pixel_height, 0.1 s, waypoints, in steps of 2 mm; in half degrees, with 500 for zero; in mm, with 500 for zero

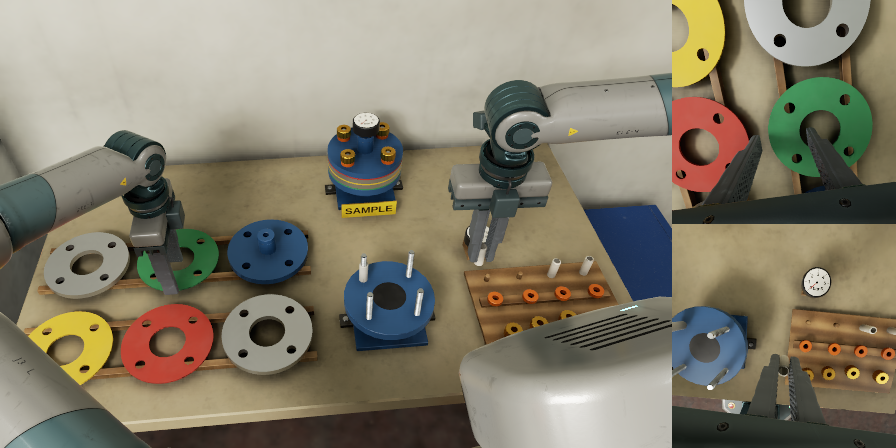R 223 690 591, 0 100 0, 100 0 4, 14. L -296 798 641, 0 100 0, -9 0 100, 62. Camera 1688, -1 73 69, 100 1 0

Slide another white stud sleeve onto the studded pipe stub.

R429270509500498500494 L172271445
